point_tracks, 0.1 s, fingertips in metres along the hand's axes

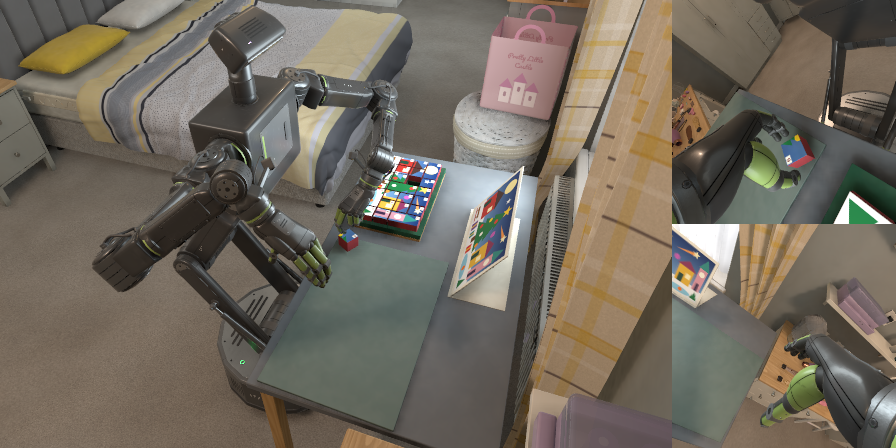R -73 82 994, 4 74 68, 93 22 -29, 96, tips 15 -12 123, 21 106 124, 4 106 125, -13 107 122, -28 104 102. L 47 -2 1558, 4 73 68, 77 -46 44, 55, tips 15 -12 125, 24 -82 125, 6 -82 125, -10 -40 66, -21 -39 60. Base. Camera 1909, -4 -73 -68
0: (292.2, 219.7, 0.913)
1: (271.9, 257.8, 1.011)
2: (325.4, 272.0, 0.976)
3 thumb: (0.015, -0.012, 0.123)
4 index: (0.021, 0.106, 0.124)
5 middle: (0.004, 0.106, 0.125)
6 ring: (-0.013, 0.107, 0.122)
7 little: (-0.028, 0.104, 0.102)
10: (349.2, 192.5, 1.476)
11: (359.4, 216.9, 1.575)
12: (340.9, 228.0, 1.542)
13 thumb: (0.015, -0.012, 0.125)
14 index: (0.024, -0.082, 0.125)
15 middle: (0.006, -0.082, 0.125)
16 ring: (-0.010, -0.040, 0.066)
17 little: (-0.021, -0.039, 0.060)
base: (0.000, 0.000, 0.000)

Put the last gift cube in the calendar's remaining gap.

0: (292.1, 219.4, 0.913)
1: (271.9, 257.5, 1.011)
2: (325.3, 271.7, 0.977)
10: (346.3, 196.5, 1.471)
11: (356.7, 221.1, 1.568)
12: (337.7, 231.9, 1.536)
15 middle: (0.006, -0.083, 0.125)
16 ring: (-0.010, -0.040, 0.065)
17 little: (-0.021, -0.039, 0.059)
